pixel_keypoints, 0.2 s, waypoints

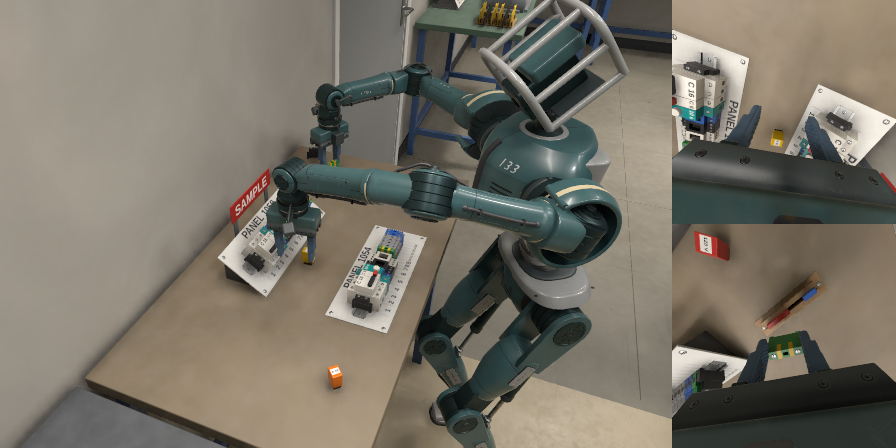R -19 -186 1584, -1 79 62, 74 -42 54, 43. L -92 66 1207, 0 80 61, -96 -16 21, 62. Base. Camera 915, 1 -79 -61

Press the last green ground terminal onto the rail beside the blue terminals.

R506367473498424478513418469 L457478500
